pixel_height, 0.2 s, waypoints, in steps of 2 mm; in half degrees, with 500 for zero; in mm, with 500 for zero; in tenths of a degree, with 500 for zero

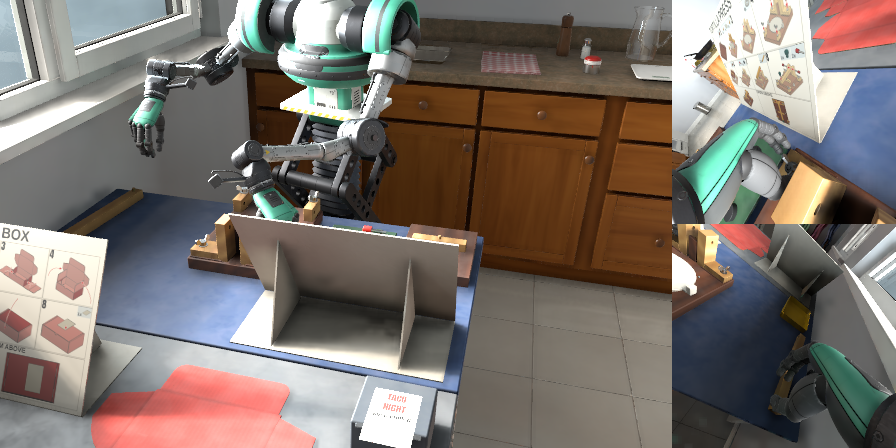R -499 636 1657, 1 100 0, -32 0 -95, 28, tips 15 25 125, 24 68 125, 6 68 125, -10 41 66, -21 39 60. L -134 720 1248, 0 100 0, -69 0 72, 39, tips 22 -21 124, 24 -74 125, 6 -75 126, -10 -40 66, -21 -39 60. Base. Camera 1542, 0 46 89, 100 0 0

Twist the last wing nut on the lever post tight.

R154149453500500500499t500500500i500500500m500500500r500500500l500500500 L281248411501501500505t495505500i500500501m500500500r500500500l500500500 B500500500
